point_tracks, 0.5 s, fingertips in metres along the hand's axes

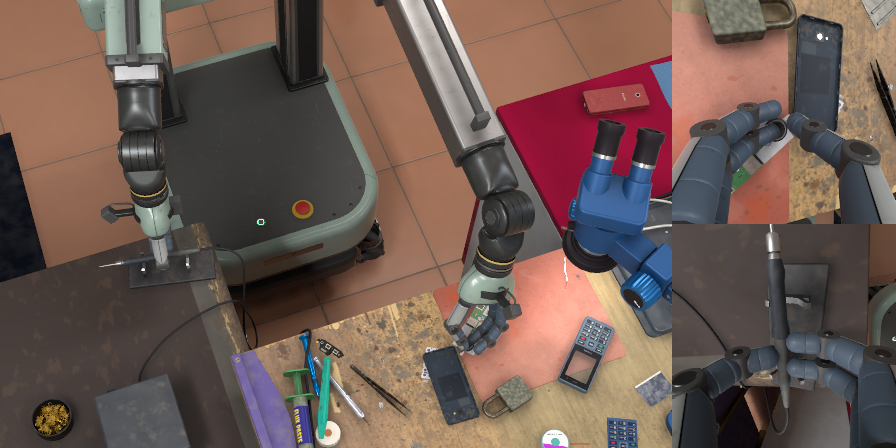R -293 56 1902, 3 69 73, -19 -71 68, 5, tips 0 -12 129, 12 10 131, -12 9 130. L 212 186 1765, -16 82 55, -91 9 -40, 5, tips 0 11 145, 12 -10 146, -12 -11 146. Camera 1737, 1 -49 -87
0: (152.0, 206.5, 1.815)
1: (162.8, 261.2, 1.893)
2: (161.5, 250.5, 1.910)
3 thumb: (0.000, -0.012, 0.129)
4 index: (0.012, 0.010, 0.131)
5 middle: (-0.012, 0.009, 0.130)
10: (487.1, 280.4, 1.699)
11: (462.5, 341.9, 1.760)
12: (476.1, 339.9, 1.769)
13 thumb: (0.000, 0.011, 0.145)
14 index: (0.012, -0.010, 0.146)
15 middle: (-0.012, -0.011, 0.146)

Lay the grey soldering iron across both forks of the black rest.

0: (151.9, 210.3, 1.828)
1: (163.3, 263.5, 1.908)
2: (162.4, 254.9, 1.922)
3 thumb: (0.000, -0.008, 0.126)
4 index: (0.012, 0.006, 0.128)
5 middle: (-0.012, 0.006, 0.129)
10: (486.7, 281.3, 1.701)
11: (461.3, 342.8, 1.762)
12: (476.0, 340.6, 1.772)
14 index: (0.012, -0.011, 0.147)
15 middle: (-0.012, -0.014, 0.149)
